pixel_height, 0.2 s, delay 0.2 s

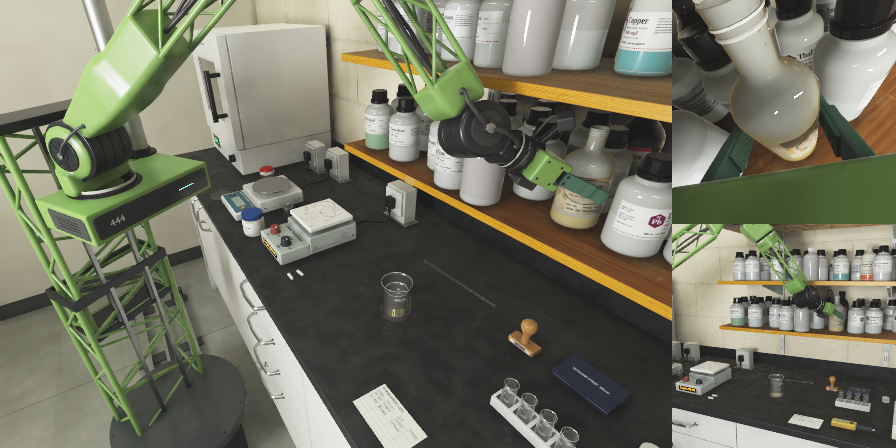R 429 303 617, 89 45 1, 1 0 -100, 72. Base. Camera 673, -2 50 86, 100 4 0

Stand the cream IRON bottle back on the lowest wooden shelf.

R586185371500500500513 B500500500
